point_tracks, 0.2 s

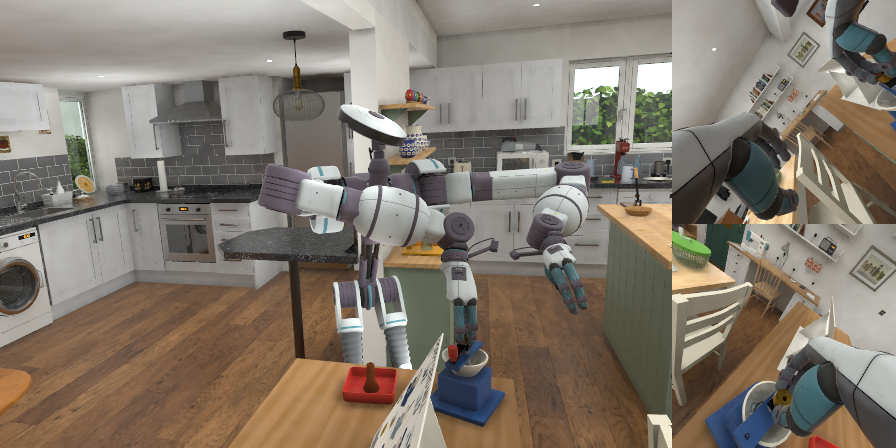R 309 261 1160, 7 98 21, -23 22 -95, 21, tips 21 37 153, 34 79 154, 8 78 154. L 579 196 1178, 22 90 -37, 31 29 90, 45, tips 22 -25 153, 34 -91 154, 9 -91 155. Base. Camera 691, -5 -98 -20
0: (463.3, 284.5, 1.135)
1: (463.8, 328.5, 1.180)
2: (464.2, 335.9, 1.141)
3: (0.021, 0.037, 0.153)
4: (0.034, 0.079, 0.154)
5: (0.008, 0.078, 0.154)
10: (553.9, 257.8, 1.222)
11: (571.5, 305.5, 1.207)
12: (575.1, 301.7, 1.148)
13: (0.022, -0.025, 0.153)
14: (0.034, -0.091, 0.154)
15: (0.009, -0.091, 0.155)
base: (0.000, 0.000, 0.000)

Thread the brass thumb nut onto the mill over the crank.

0: (464.3, 284.7, 1.135)
1: (466.7, 330.6, 1.169)
2: (461.5, 334.5, 1.149)
3: (0.023, 0.049, 0.150)
4: (0.033, 0.072, 0.152)
5: (0.008, 0.072, 0.151)
10: (553.8, 257.8, 1.221)
11: (571.4, 305.6, 1.207)
12: (575.0, 301.7, 1.147)
